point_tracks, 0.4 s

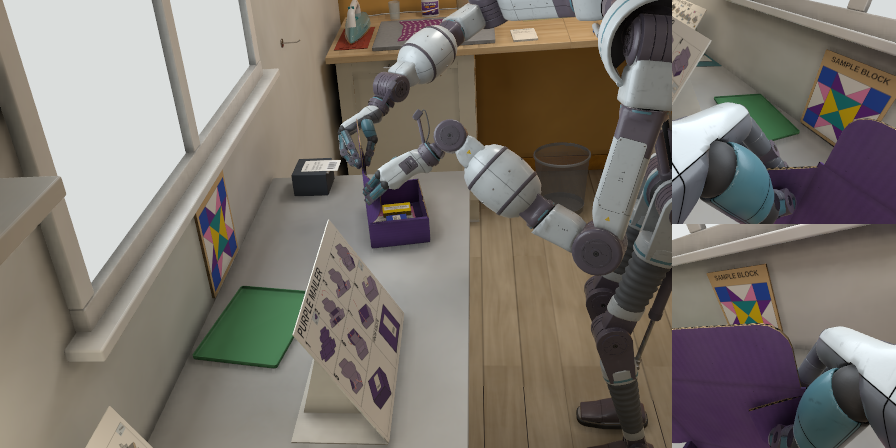R 64 -178 2269, 9 97 -24, -99 10 3, 3, tips 20 36 153, 29 59 154, 6 60 154. L 93 -84 2084, -49 45 75, 61 -43 66, 0, tips 21 -49 153, 29 -66 155, 6 -71 155. Base. Camera 1941, -11 -87 -48
0: (353.7, 120.1, 2.298)
1: (361.8, 159.4, 2.269)
2: (353.7, 160.2, 2.269)
3: (0.020, 0.036, 0.153)
4: (0.029, 0.059, 0.154)
5: (0.006, 0.060, 0.154)
10: (396.1, 167.5, 1.994)
11: (373.1, 189.1, 2.090)
12: (368.6, 192.2, 2.077)
13: (0.021, -0.049, 0.153)
14: (0.029, -0.066, 0.155)
15: (0.006, -0.071, 0.155)
base: (0.000, 0.000, 0.000)

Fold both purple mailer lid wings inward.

0: (354.0, 121.0, 2.296)
1: (361.6, 160.4, 2.266)
2: (354.6, 161.1, 2.267)
3: (0.022, 0.051, 0.149)
4: (0.029, 0.051, 0.150)
5: (0.006, 0.055, 0.151)
10: (396.8, 166.7, 1.998)
11: (373.8, 188.1, 2.094)
12: (369.3, 191.3, 2.081)
13: (0.022, -0.050, 0.152)
14: (0.029, -0.064, 0.154)
15: (0.006, -0.070, 0.155)
